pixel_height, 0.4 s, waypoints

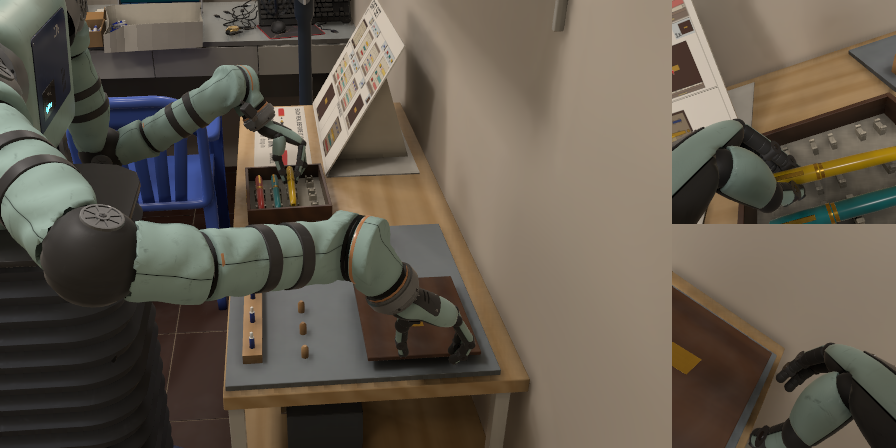R 116 606 766, -1 99 17, 100 2 -5, 49, tips 13 8 105, 20 70 105, 5 71 106. L -87 630 1325, 4 91 -42, -92 -13 -37, 2, tips 12 -29 105, 20 -44 106, 5 -42 104. Base. Camera 661, 0 48 88, 100 0 0

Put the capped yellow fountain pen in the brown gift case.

R428350054500500500501t500500500i500500500m500500500 L290181023497497499498t503493498i498507497m500500500
